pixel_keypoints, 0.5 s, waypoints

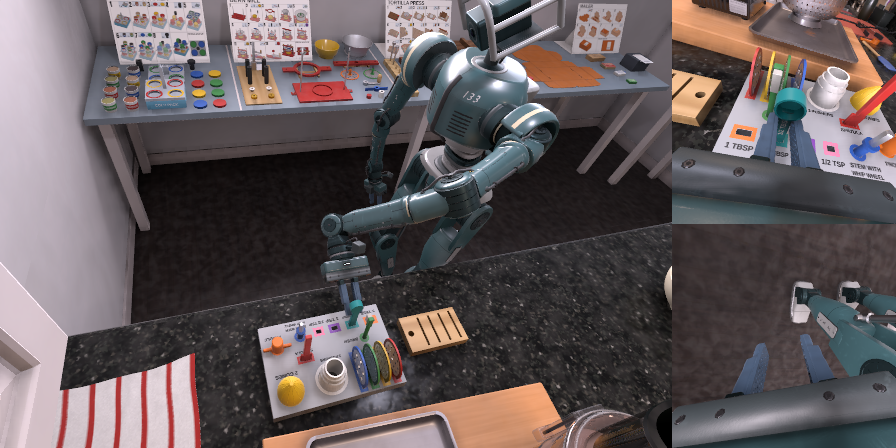R 196 -103 1916, 8 80 60, 64 42 -64, 40. L 42 204 926, 20 95 -24, -95 13 -27, 16. Base. Camera 1814, 12 -66 -74

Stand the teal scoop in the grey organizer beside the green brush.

L506556508510630509521626507 B500500500
